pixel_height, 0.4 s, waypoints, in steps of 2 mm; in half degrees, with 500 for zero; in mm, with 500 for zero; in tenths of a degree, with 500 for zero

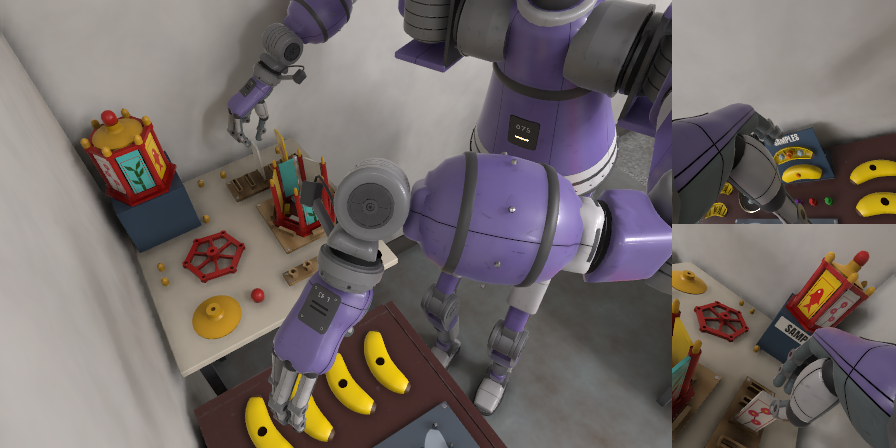R -255 693 899, -7 100 -4, -86 -9 -50, 15, tips 15 32 124, 23 62 125, 6 62 125, -10 40 67. L -68 518 244, 0 100 0, 61 0 79, 96, tips 15 12 123, 21 -106 124, 4 -106 125, -13 -107 122. Base. Camera 1632, -6 75 66, 100 8 0

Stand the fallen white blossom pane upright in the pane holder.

R254145457500500500499t500500500i500499499m500500500r500499499 L314365557
